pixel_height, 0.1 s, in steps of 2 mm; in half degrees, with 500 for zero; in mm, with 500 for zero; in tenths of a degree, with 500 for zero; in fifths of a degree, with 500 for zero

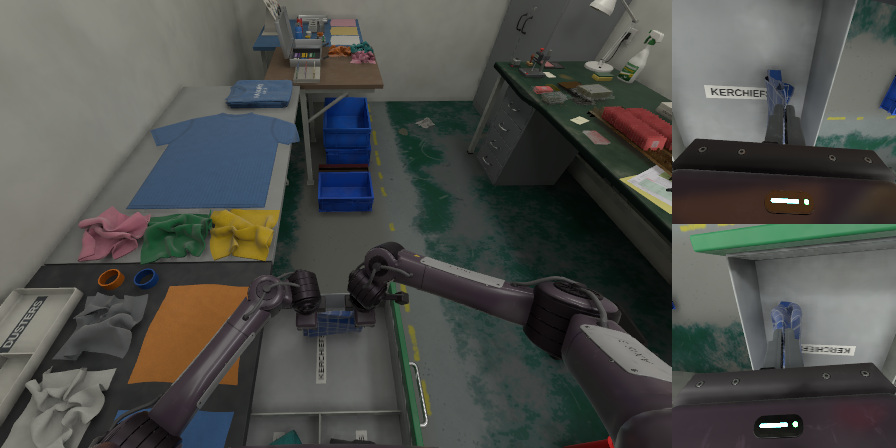R 66 736 323, 0 98 18, 4 17 -98, 2. L -71 737 317, -1 98 18, -4 -18 98, 3. Base. Head 0 49. Camera 1523, 0 75 66, 100 0 0

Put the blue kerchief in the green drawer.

R360320386498500500501 L309322386499500499501
